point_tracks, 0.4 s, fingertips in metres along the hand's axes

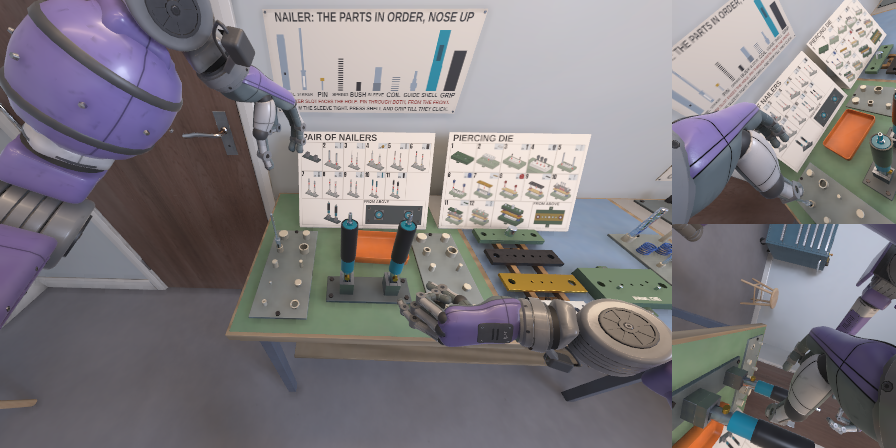R 146 128 397, -43 -26 86, -88 32 -34, 35, tips 15 12 124, 15 80 125, 6 44 75, -10 40 66. L -95 -127 402, 1 74 68, -49 60 -64, 60, tips 15 -10 124, 24 -84 126, 6 -84 125, -10 -40 66. Base. Head 10 42. Camera 1295, 0 -74 -67
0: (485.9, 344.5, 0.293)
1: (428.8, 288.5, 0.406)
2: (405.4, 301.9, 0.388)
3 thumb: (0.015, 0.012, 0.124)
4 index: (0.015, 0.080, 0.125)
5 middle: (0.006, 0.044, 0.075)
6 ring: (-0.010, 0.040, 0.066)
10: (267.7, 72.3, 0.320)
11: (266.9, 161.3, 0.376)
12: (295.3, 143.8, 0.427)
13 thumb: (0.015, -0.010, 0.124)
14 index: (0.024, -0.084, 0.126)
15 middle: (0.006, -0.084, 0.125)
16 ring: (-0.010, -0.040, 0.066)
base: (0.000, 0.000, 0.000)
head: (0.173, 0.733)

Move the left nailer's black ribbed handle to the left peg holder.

0: (433.3, 349.3, 0.309)
1: (398.2, 291.7, 0.421)
2: (375.8, 299.7, 0.409)
3 thumb: (0.014, 0.019, 0.124)
4 index: (0.015, 0.073, 0.125)
5 middle: (0.006, 0.044, 0.074)
10: (282.2, 81.7, 0.317)
11: (278.3, 168.8, 0.377)
12: (309.3, 152.5, 0.420)
13 thumb: (0.015, -0.011, 0.124)
14 index: (0.024, -0.082, 0.126)
15 middle: (0.006, -0.082, 0.125)
16 ring: (-0.010, -0.041, 0.066)
